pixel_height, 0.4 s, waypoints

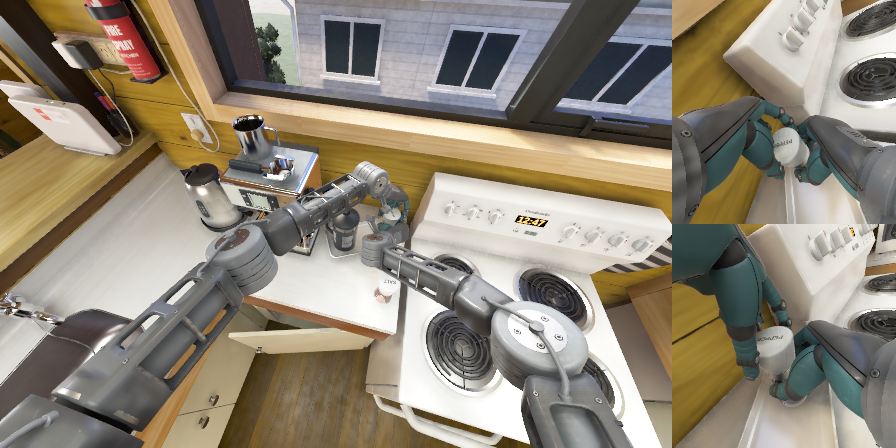R 189 654 461, -9 66 75, 99 0 12, 38, tips 16 18 125, 21 69 125, 4 73 125, -12 71 122. L 187 598 460, 0 100 0, -89 0 -46, 26, tips -8 -18 124, 38 -73 125, 6 -45 70, -10 -42 62. Base. Camera 714, 0 82 58, 100 0 0

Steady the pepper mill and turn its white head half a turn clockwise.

R388223060500500500485t498522495i499489497m500493498r500495499 L391214116500500500510t526505500i476493499m500500499r500500499 B499500500
